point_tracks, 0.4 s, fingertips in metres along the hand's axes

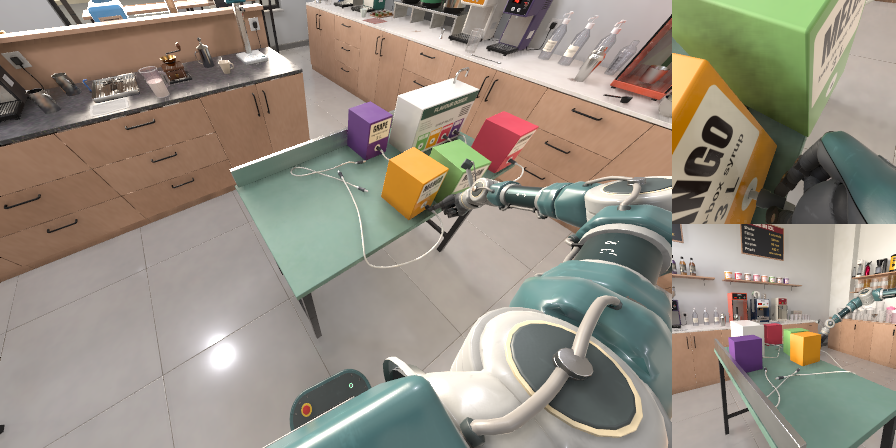R 360 -57 834, -68 30 67, 67 -12 73, 2, tips 15 34 125, 16 58 126, 7 45 62, -10 43 56, -22 42 51. Base. Camera 686, 0 -61 -80
0: (466.3, 195.4, 0.753)
1: (430.7, 207.8, 0.825)
2: (432.8, 207.4, 0.842)
3 thumb: (0.015, 0.034, 0.125)
4 index: (0.016, 0.058, 0.126)
5 middle: (0.007, 0.045, 0.062)
6 ring: (-0.010, 0.043, 0.056)
7 little: (-0.022, 0.042, 0.051)
base: (0.000, 0.000, 0.000)

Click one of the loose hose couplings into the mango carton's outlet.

0: (464.1, 194.2, 0.755)
1: (428.8, 206.5, 0.828)
2: (430.7, 206.2, 0.843)
3 thumb: (0.020, 0.061, 0.113)
4 index: (0.021, 0.032, 0.113)
6 ring: (-0.011, 0.043, 0.055)
7 little: (-0.021, 0.041, 0.051)
